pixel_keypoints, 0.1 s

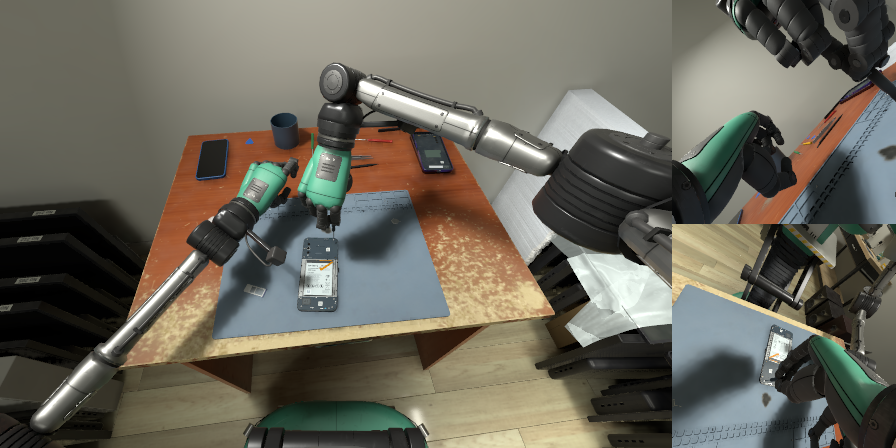R -2 -12 521, 1 50 87, -30 83 -48, 0, tips 13 38 124, 21 50 124, 5 52 121, -9 33 67, -19 34 62. L -97 -92 612, 26 -20 94, -38 88 29, 10, tips 17 -29 107, 18 -65 108, 6 -43 74, -10 -40 66, -21 -40 60. Base. Head 0 44. Camera 1257, 0 -60 -80

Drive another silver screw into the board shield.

R497425499500480502495496497t501509497i500496498m500496498r500500499l501500500 L428442500454444498457429502t500500500i500501500m500500500r500500499l500500500 B500500500 E500500
